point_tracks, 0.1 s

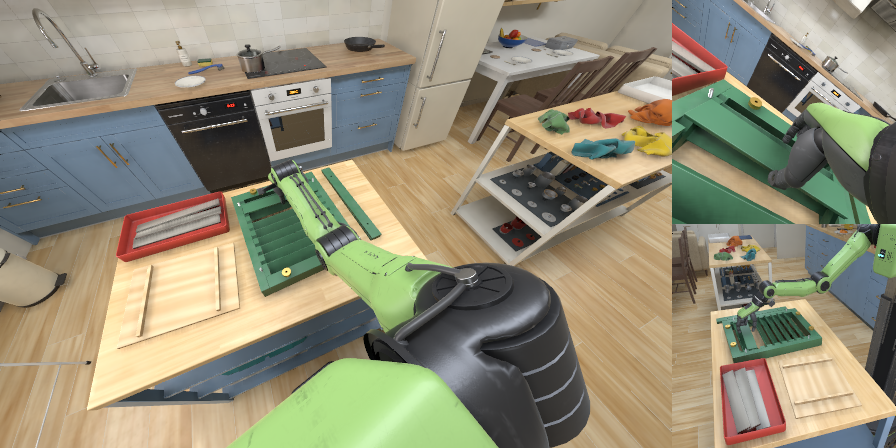R -211 -109 847, -5 54 84, -46 -76 47, 32, tips 16 14 124, 15 79 125, 6 43 73, -10 41 65. Base. Head -35 52. Camera 664, 0 -62 -79
0: (273.2, 170.6, 0.746)
1: (281.5, 199.0, 0.835)
2: (276.8, 189.4, 0.859)
3: (0.016, 0.014, 0.124)
4: (0.015, 0.079, 0.125)
5: (0.006, 0.043, 0.073)
6: (-0.010, 0.041, 0.065)
base: (0.000, 0.000, 0.000)
head: (-0.609, 0.906)

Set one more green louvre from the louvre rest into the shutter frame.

0: (271.3, 166.8, 0.750)
1: (280.7, 197.0, 0.831)
2: (276.2, 188.1, 0.860)
3: (0.016, 0.015, 0.125)
6: (-0.010, 0.041, 0.066)
head: (-0.608, 0.906)
